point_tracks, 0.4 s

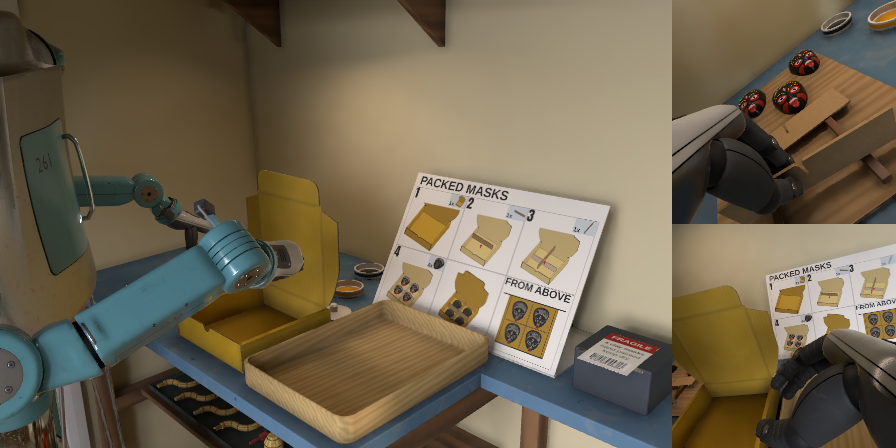R -116 77 1008, -40 36 85, 86 -17 48, 32, tips 15 23 124, 24 70 125, 7 70 125. L -307 93 1536, 13 97 18, -74 22 -63, 0, tips 15 -40 123, 21 -51 125, 5 -53 124. Base. Camera 571, -3 -96 -29
0: (285.4, 247.5, 0.907)
1: (243.7, 276.4, 0.996)
2: (274.6, 269.4, 1.020)
3: (0.015, 0.023, 0.124)
4: (0.024, 0.070, 0.125)
5: (0.007, 0.070, 0.125)
10: (195.6, 212.6, 1.514)
11: (200.4, 263.8, 1.529)
12: (207.8, 261.6, 1.542)
13: (0.015, -0.040, 0.123)
14: (0.021, -0.051, 0.125)
15: (0.005, -0.053, 0.124)
base: (0.000, 0.000, 0.000)

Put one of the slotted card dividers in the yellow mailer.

0: (285.2, 247.6, 0.906)
1: (243.6, 276.4, 0.995)
2: (274.7, 269.4, 1.020)
3: (0.015, 0.023, 0.125)
4: (0.024, 0.070, 0.126)
5: (0.006, 0.070, 0.125)
10: (192.1, 194.8, 1.452)
11: (198.0, 248.1, 1.469)
12: (205.8, 245.8, 1.481)
13: (0.019, -0.071, 0.107)
14: (0.018, -0.029, 0.114)
15: (0.005, -0.044, 0.120)
